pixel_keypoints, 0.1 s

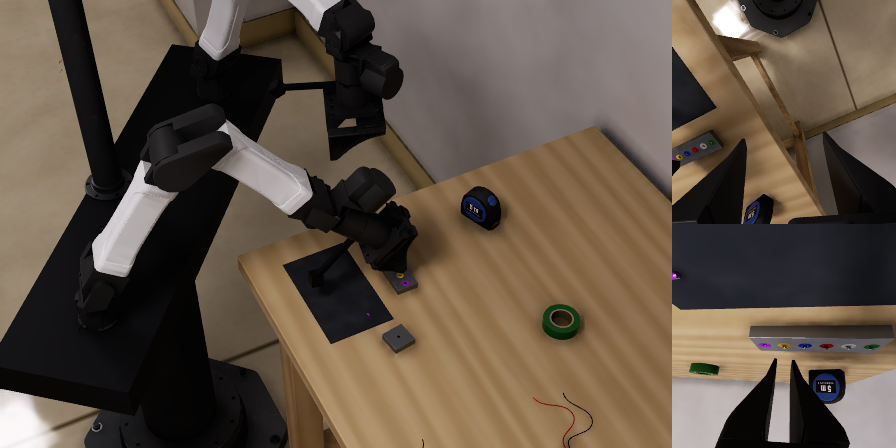R 110 73 1954, 72 32 61, -25 -70 67, 14. L -7 -150 2028, 6 69 72, -8 -71 70, 75. Camera 1497, -3 -69 -72

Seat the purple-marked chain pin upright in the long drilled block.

R514523498563571497559550497 L490298500
